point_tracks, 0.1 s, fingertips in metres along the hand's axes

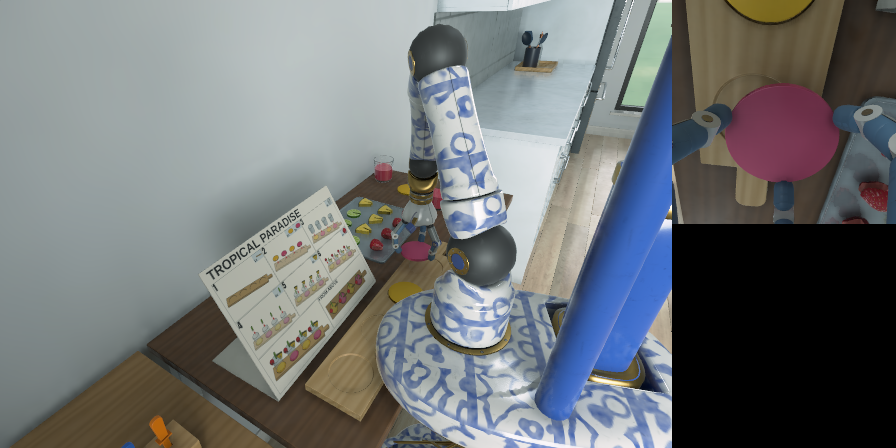R 227 64 1060, 4 85 52, -57 -41 72, 83, tips 0 -53 147, 43 25 147, -39 23 147. Base. Camera 691, -4 -85 -52
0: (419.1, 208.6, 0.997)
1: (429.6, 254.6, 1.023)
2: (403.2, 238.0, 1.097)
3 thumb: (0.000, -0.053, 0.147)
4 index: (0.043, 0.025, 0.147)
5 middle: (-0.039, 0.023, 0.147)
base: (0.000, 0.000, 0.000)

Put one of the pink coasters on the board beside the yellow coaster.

0: (425.1, 215.5, 1.003)
1: (433.4, 259.8, 1.034)
2: (410.5, 245.3, 1.097)
3 thumb: (0.000, -0.046, 0.147)
4 index: (0.034, 0.020, 0.146)
5 middle: (-0.031, 0.018, 0.145)
